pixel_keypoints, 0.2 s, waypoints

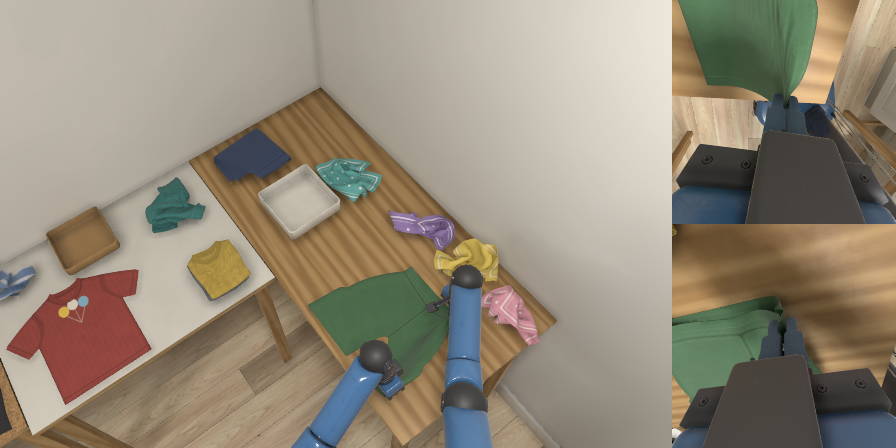R 336 254 1600, 5 52 85, 56 70 -45, 8. L 140 429 1458, 22 58 79, 54 60 -59, 4. Base. Camera 2378, -5 -52 -85

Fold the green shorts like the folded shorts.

R619595495611618494616625496 L531694496548731489541718494 B500500500
